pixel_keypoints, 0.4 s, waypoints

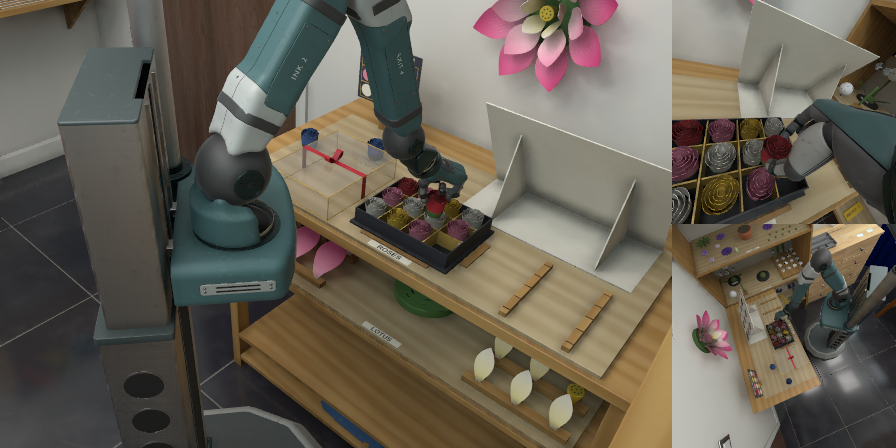R 212 -56 1312, -8 56 83, 99 -6 14, 22, tips 15 20 124, 15 72 125, 6 44 68. Base. Camera 859, 5 -80 -59

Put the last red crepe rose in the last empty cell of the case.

R623446487602500488616498486t501503500i500497500m500500501 B500500500
